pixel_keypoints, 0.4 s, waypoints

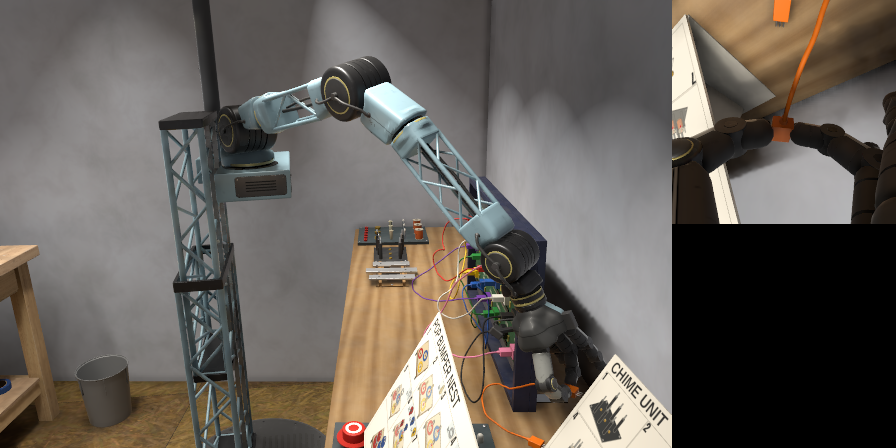R 439 311 1013, 42 91 4, 62 -32 72, 14, tips 0 -22 158, 30 103 173, 0 16 159, -30 97 176. Base. Camera 753, -5 -96 -28

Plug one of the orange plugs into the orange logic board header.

R708587467733680472736673462t500510495i500498501m500486493r500498500 B500500500
